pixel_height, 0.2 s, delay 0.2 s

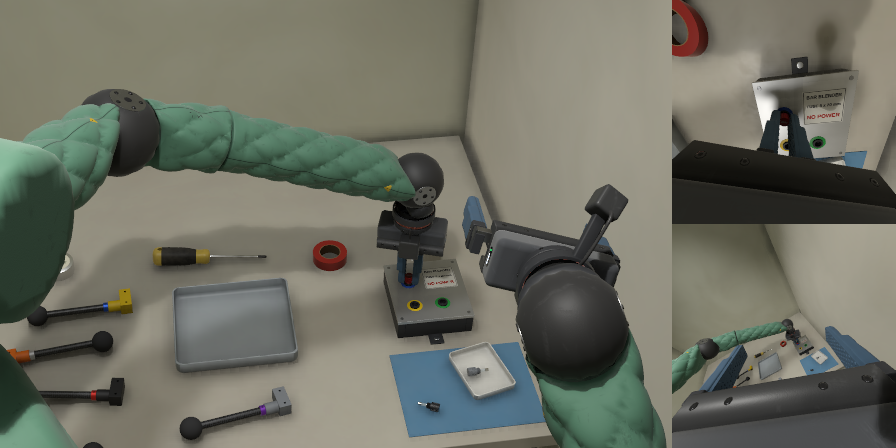R 197 696 798, 1 31 95, 97 22 -8, 110. L 134 1280 1334, 0 100 0, 98 0 -20, 13. Camera 1340, 0 66 75, 100 -1 0

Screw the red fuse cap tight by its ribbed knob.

R530223644500500500500 L408274059501603499495
